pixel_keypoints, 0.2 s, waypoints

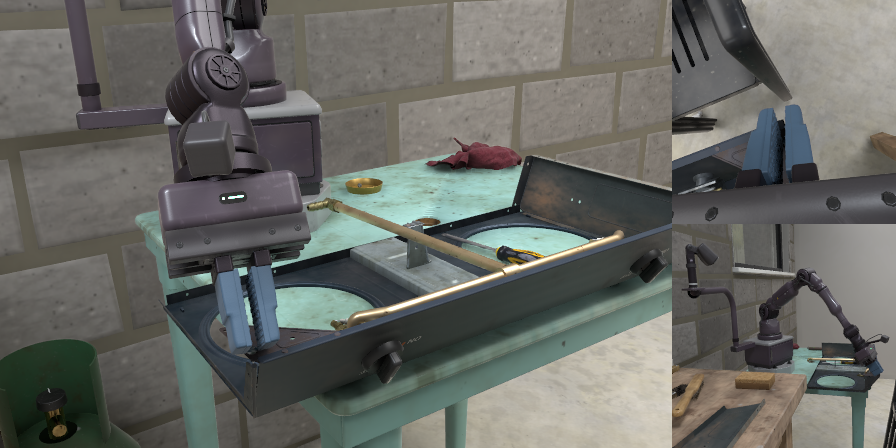R -56 72 444, 22 94 -26, -95 14 -28, 7. Camera 307, -4 -95 -32

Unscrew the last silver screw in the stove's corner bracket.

R361420484433649508404664497
